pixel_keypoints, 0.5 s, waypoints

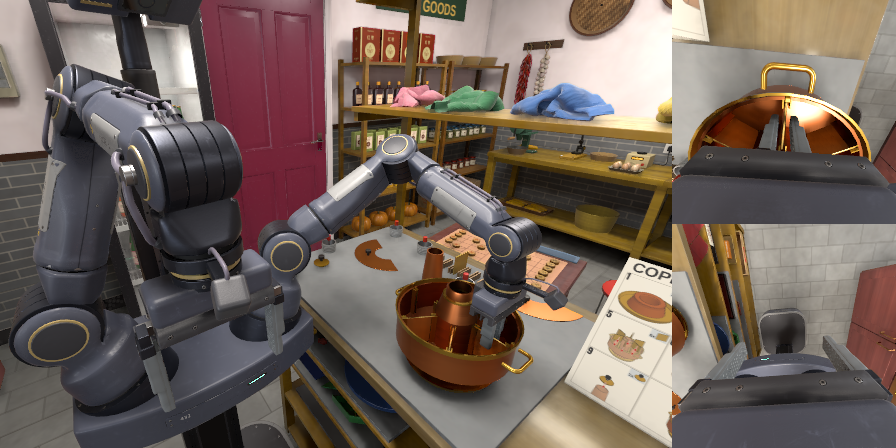R -121 156 361, 1 92 40, -79 24 -56, 110. L 310 231 660, 1 92 40, -82 24 -53, 16. Base. Camera 1458, -1 -92 -40

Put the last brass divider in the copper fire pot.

R372570499442671499326758500 L667567486650651483661638490 B500500500
